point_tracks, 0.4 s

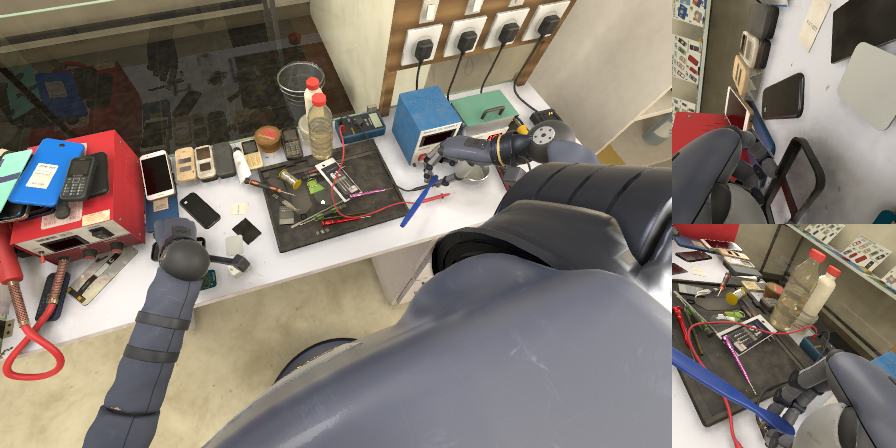R 222 -100 706, -28 49 83, -79 -61 10, 7, tips 15 36 124, 24 59 125, 6 59 125, -10 42 56, -22 42 51. L -355 60 701, -57 45 69, 13 88 -46, 26, tips 16 -19 107, 16 -76 108, 6 -45 62, -10 -42 56, -22 -41 51. Base. Head -35 62. Camera 661, 0 -46 -89
0: (467.6, 140.5, 0.607)
1: (439.1, 182.0, 0.705)
2: (429.0, 174.7, 0.707)
3: (0.015, 0.036, 0.124)
4: (0.024, 0.059, 0.125)
5: (0.006, 0.059, 0.125)
6: (-0.010, 0.042, 0.056)
7: (-0.022, 0.042, 0.051)
10: (188.4, 226.0, 0.618)
11: (174.2, 259.5, 0.690)
12: (176.3, 240.4, 0.712)
13: (0.016, -0.019, 0.107)
14: (0.016, -0.076, 0.108)
15: (0.006, -0.045, 0.062)
16: (-0.010, -0.042, 0.056)
17: (-0.022, -0.041, 0.051)
base: (0.000, 0.000, 0.000)
head: (-0.616, 1.089)

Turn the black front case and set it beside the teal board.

0: (507.1, 134.4, 0.625)
1: (468.7, 174.2, 0.720)
2: (462.9, 167.6, 0.724)
3: (0.017, 0.052, 0.118)
4: (0.022, 0.050, 0.122)
5: (0.006, 0.051, 0.121)
7: (-0.021, 0.041, 0.051)
10: (189.9, 226.9, 0.629)
11: (176.5, 259.2, 0.702)
12: (176.6, 246.8, 0.716)
13: (0.017, -0.029, 0.104)
14: (0.017, -0.065, 0.105)
17: (-0.021, -0.041, 0.052)
